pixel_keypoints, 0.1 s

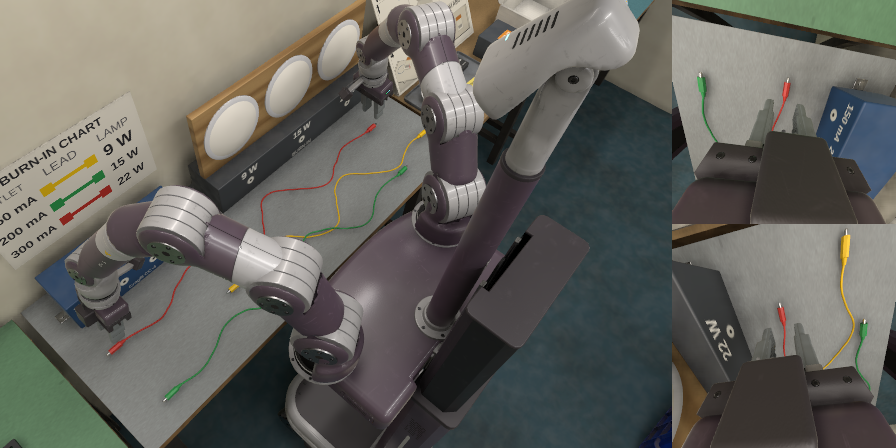R 100 -310 1437, 6 44 90, 75 58 -33, 30. L -448 208 1058, -17 64 74, -75 -58 33, 30. Base. Camera 1118, 6 -55 -84

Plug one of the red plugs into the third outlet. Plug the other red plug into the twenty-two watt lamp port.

R535291510 L269612515 B500500500
